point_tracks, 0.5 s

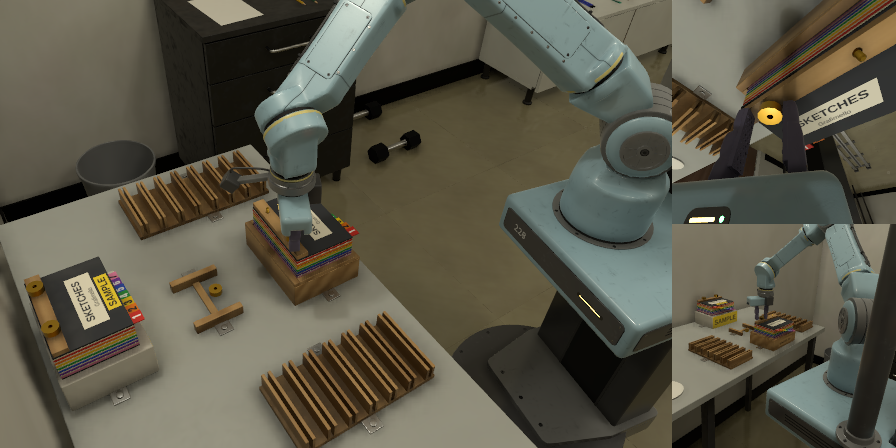R -69 6 925, -5 74 68, -15 -67 72, 30. Base. Camera 1507, 5 -74 -67
0: (290.8, 165.7, 0.844)
1: (292.7, 237.8, 0.907)
2: (289.6, 216.1, 0.944)
base: (0.000, 0.000, 0.000)

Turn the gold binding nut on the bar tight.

0: (289.8, 166.6, 0.842)
1: (294.1, 238.4, 0.906)
2: (286.3, 217.2, 0.941)
